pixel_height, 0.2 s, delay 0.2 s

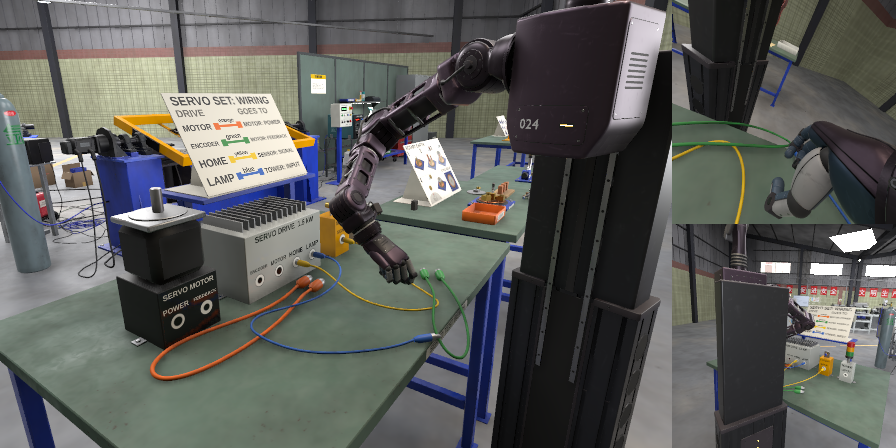R 133 385 829, 19 96 20, 70 1 -72, 17, tips 14 19 90, 14 60 91, 5 37 62, -8 34 56, -18 33 50. Base. Camera 471, 0 29 96, 100 1 0

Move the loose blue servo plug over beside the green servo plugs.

R401314064496543503499t501499500i500500500m500499501r500500500l500500500 B500500500
